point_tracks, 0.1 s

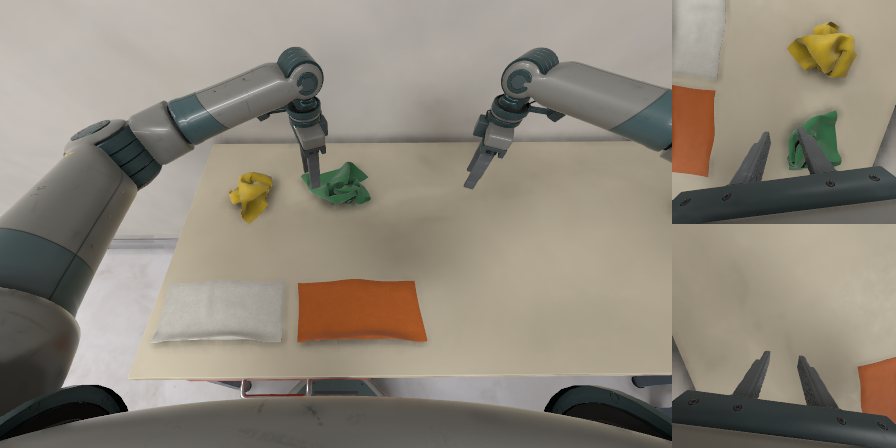R 350 -125 718, 0 57 82, -38 76 -53, 50. L -63 -125 719, 1 57 82, -35 -77 54, 51. Base. Head 0 55. Camera 1490, 0 -57 -82
0: (492.5, 136.2, 0.619)
1: (472.3, 165.7, 0.736)
2: (469.1, 184.0, 0.699)
10: (306.1, 136.1, 0.621)
11: (306.5, 165.5, 0.738)
12: (314.6, 183.9, 0.700)
base: (0.000, 0.000, 0.000)
head: (0.001, 0.959)

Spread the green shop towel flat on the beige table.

0: (474.2, 132.5, 0.635)
1: (458.0, 162.2, 0.752)
2: (450.7, 178.8, 0.717)
10: (299.7, 136.0, 0.629)
11: (300.9, 164.7, 0.747)
12: (310.7, 182.5, 0.711)
